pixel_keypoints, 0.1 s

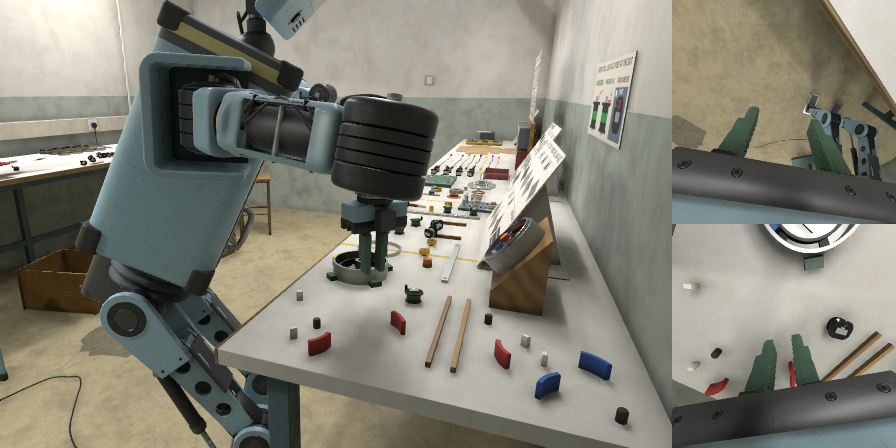R 67 76 822, -1 96 28, 88 -13 46, 20. L -41 -194 1433, -1 96 27, 20 27 -94, 58. Base. Camera 385, 0 -96 -28

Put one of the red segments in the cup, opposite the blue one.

R553477442539580446559574444 L486351500488411500484405500 B500500500
